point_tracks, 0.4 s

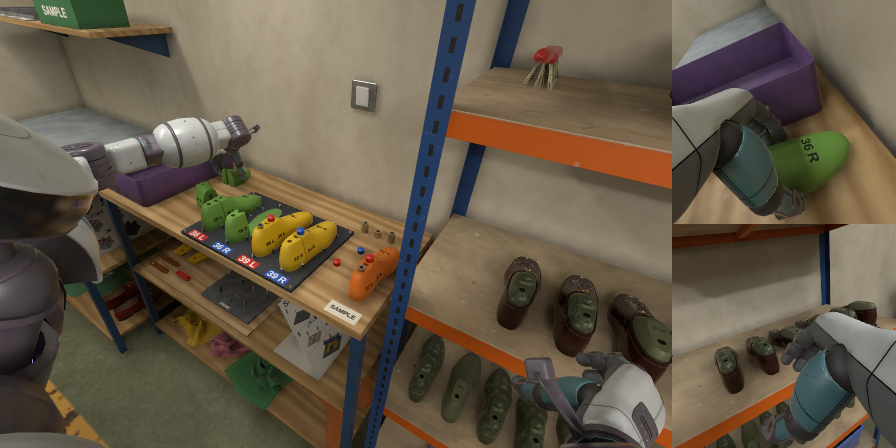R 308 211 477, -1 19 98, 97 -23 5, 80, tips 21 8 153, 30 108 155, 6 108 154. L -413 -201 1365, 6 71 70, 87 31 -39, 76, tips 21 -10 153, 30 -106 155, 6 -107 154. Base. Camera 1514, 4 -82 -57
0: (630.3, 402.3, 0.359)
1: (522.9, 383.8, 0.474)
2: (590.0, 365.9, 0.479)
3: (0.021, 0.008, 0.153)
4: (0.030, 0.108, 0.155)
5: (0.006, 0.108, 0.154)
10: (222.4, 146.5, 1.281)
11: (240.4, 175.7, 1.346)
12: (222.3, 169.7, 1.384)
13: (0.021, -0.010, 0.153)
14: (0.030, -0.106, 0.155)
15: (0.006, -0.107, 0.154)
base: (0.000, 0.000, 0.000)

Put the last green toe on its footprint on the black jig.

0: (630.3, 402.3, 0.359)
1: (522.8, 383.8, 0.474)
2: (590.0, 365.9, 0.479)
3: (0.022, 0.008, 0.153)
10: (222.7, 147.6, 1.283)
11: (240.7, 176.8, 1.348)
12: (222.3, 170.6, 1.386)
13: (0.021, -0.009, 0.153)
14: (0.030, -0.107, 0.155)
15: (0.006, -0.108, 0.154)
